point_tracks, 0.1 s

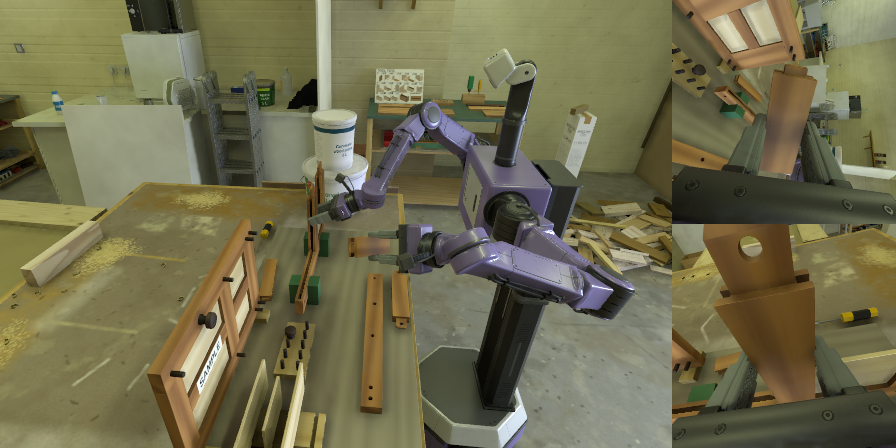R -70 -27 1318, -90 32 30, 11 -51 85, 60. L 86 47 848, -72 -1 69, -1 -100 -3, 39. Base. Camera 866, 0 -86 -51
0: (346.8, 202.8, 1.281)
1: (312.0, 220.9, 1.284)
2: (315.8, 209.1, 1.352)
10: (424.9, 247.9, 0.765)
11: (375.3, 231.2, 0.847)
12: (375.6, 258.9, 0.848)
base: (0.000, 0.000, 0.000)

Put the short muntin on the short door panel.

0: (347.0, 202.9, 1.282)
1: (312.0, 221.9, 1.280)
2: (316.2, 208.6, 1.357)
10: (420.4, 242.1, 0.777)
11: (372.4, 229.7, 0.862)
12: (372.7, 252.4, 0.862)
base: (0.000, 0.000, 0.001)
